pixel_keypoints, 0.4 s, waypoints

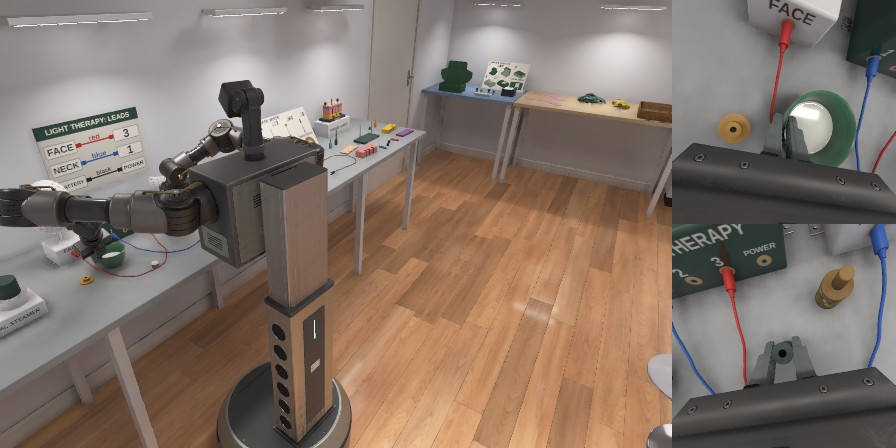R -701 2 1722, -37 66 66, 56 -40 72, 23. L -866 125 1495, -29 61 74, 56 -52 65, 7. Base. Camera 909, 1 -87 -49

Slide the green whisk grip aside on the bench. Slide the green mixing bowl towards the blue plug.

R336470498329501501335497495 L258519503265547500261550505 B500500500
